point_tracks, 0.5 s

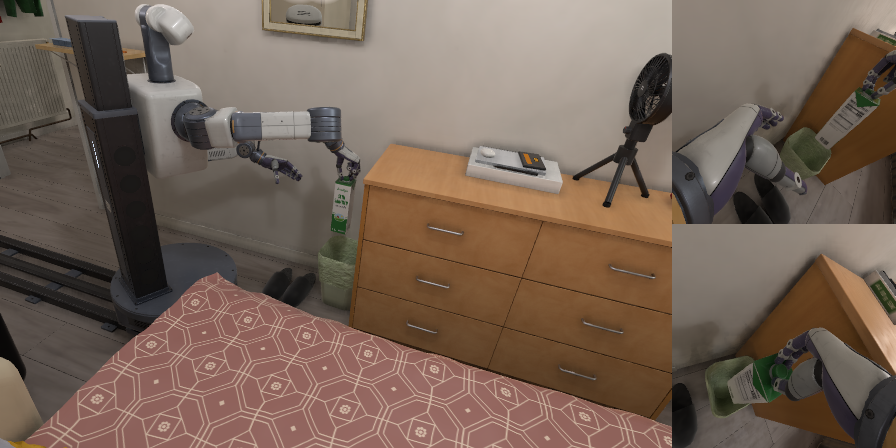R 42 -185 1571, -7 87 49, 93 -12 34, 19, tips 15 27 125, 24 60 126, 5 61 125, -10 43 56, -22 42 50. L -203 -195 1721, 50 83 -24, -74 27 -61, 96, tips 15 13 123, 21 -106 124, 4 -106 125, -13 -107 122, -28 -105 102. Base. Camera 1242, 7 -86 -50
0: (348.4, 146.4, 1.512)
1: (341.1, 176.2, 1.564)
2: (350.2, 175.4, 1.578)
3: (0.015, 0.027, 0.125)
4: (0.024, 0.060, 0.126)
5: (0.005, 0.061, 0.125)
6: (-0.010, 0.043, 0.056)
7: (-0.022, 0.042, 0.050)
10: (274.6, 155.6, 1.750)
11: (276.5, 180.4, 1.685)
12: (298.4, 174.9, 1.757)
13: (0.015, 0.013, 0.123)
14: (0.021, -0.106, 0.124)
15: (0.004, -0.106, 0.125)
16: (-0.013, -0.107, 0.122)
17: (-0.028, -0.105, 0.102)
base: (0.000, 0.000, 0.000)

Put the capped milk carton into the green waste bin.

0: (355.9, 147.5, 1.513)
1: (350.5, 177.1, 1.568)
2: (355.8, 176.3, 1.579)
3: (0.017, 0.047, 0.119)
4: (0.022, 0.049, 0.122)
5: (0.005, 0.052, 0.121)
10: (274.6, 155.6, 1.750)
11: (276.5, 180.4, 1.685)
12: (298.4, 175.0, 1.756)
14: (0.021, -0.105, 0.124)
